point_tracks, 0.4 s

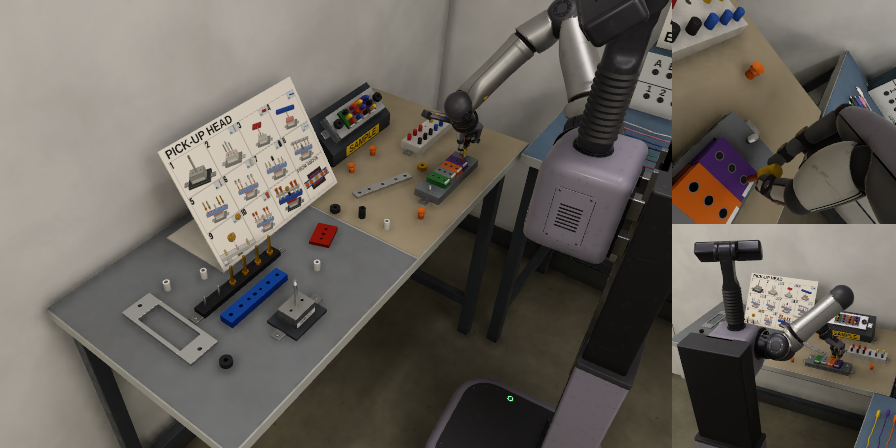R 337 -197 1614, 0 76 65, 60 -52 60, 2, tips 13 28 104, 13 48 105, 5 38 54, -8 36 49. Base. Camera 1833, 0 -76 -65
0: (469.5, 107.8, 1.535)
1: (461.0, 149.9, 1.607)
2: (465.1, 146.1, 1.620)
3: (0.013, 0.028, 0.104)
4: (0.013, 0.048, 0.105)
5: (0.005, 0.038, 0.054)
6: (-0.008, 0.036, 0.049)
base: (0.000, 0.000, 0.000)

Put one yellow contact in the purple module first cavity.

0: (469.5, 108.9, 1.538)
1: (461.2, 150.8, 1.610)
2: (465.0, 147.3, 1.622)
3: (0.014, 0.035, 0.102)
4: (0.014, 0.042, 0.103)
6: (-0.008, 0.035, 0.049)
